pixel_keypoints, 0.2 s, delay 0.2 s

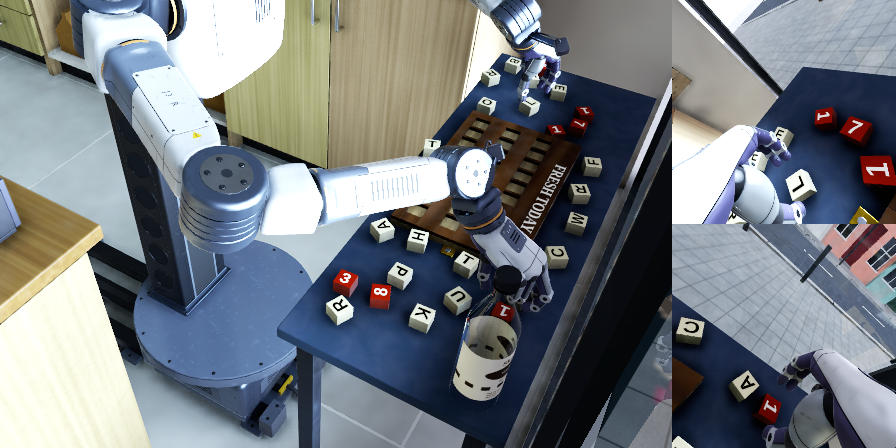R 256 100 1010, -3 72 70, 87 37 -34, 51, tips 15 14 124, 24 80 125, 6 80 125, -10 40 66, -22 39 59. L 417 -281 1426, -3 72 69, -79 41 -46, 52, tips 15 -14 124, 24 -80 125, 6 -80 125, -10 -40 66, -21 -39 60. Base. Camera 1588, 3 -72 -69

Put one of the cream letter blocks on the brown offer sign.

R687513500646583501693614499t500499500i500500500m500499500r500500500l500500500 L709231506682316505706298507t500500500i500499500m500500500r500500500l500500500 B500500500
